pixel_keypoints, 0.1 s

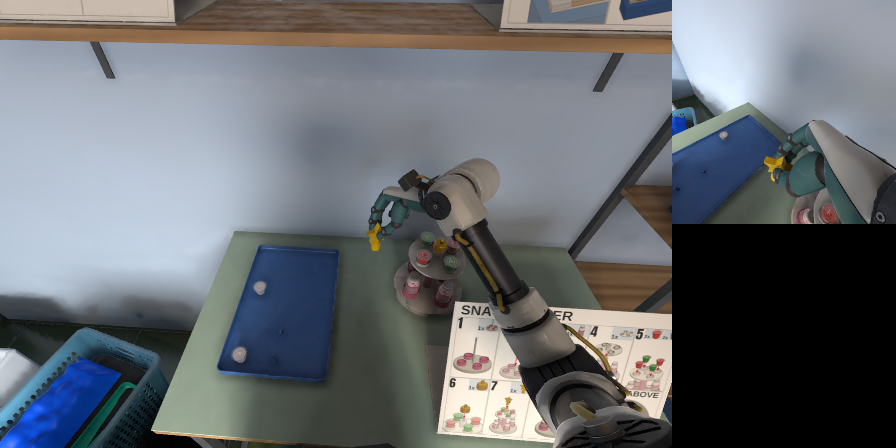R 90 12 682, -40 75 53, -33 -65 68, 7, tips 15 35 124, 23 56 125, 6 58 125, -10 42 56, -22 42 51. Base. Head -20 43. Camera 781, 0 -72 -69

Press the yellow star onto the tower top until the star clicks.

R595431500564501511562491505t501512496i499494498m500495498r500500500l500500500 B500500500
